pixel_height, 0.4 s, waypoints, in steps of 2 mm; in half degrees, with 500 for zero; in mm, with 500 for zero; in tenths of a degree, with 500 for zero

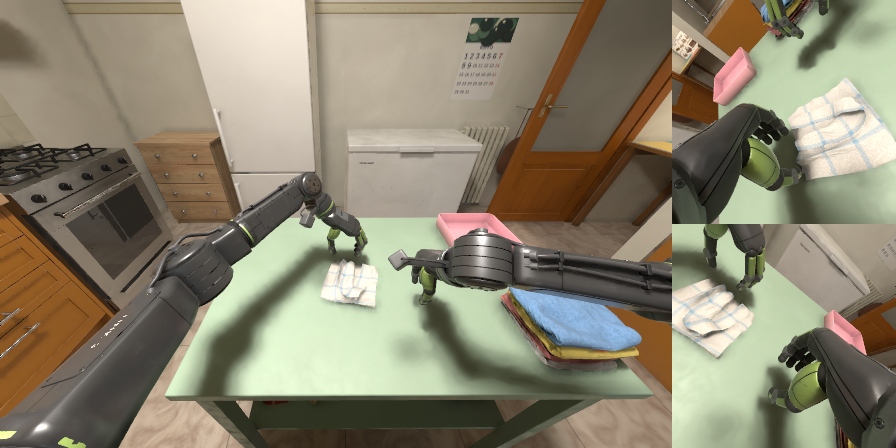R 188 409 321, 0 100 1, 10 -1 100, 39, tips 15 20 124, 21 73 125, 4 74 125, -12 74 121, -28 76 109. L 27 445 484, -1 100 4, -100 -1 6, 50, tips 15 -14 125, 21 -80 125, 4 -79 125, -13 -80 122, -28 -82 110. Base. Camera 1308, 0 58 81, 100 0 0

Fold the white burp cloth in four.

R420288450t499500500i500500500m499500500r500500500l500500500 L340252444496504502499t500500500i500499500m500500500r500500500l500500500 B500500500
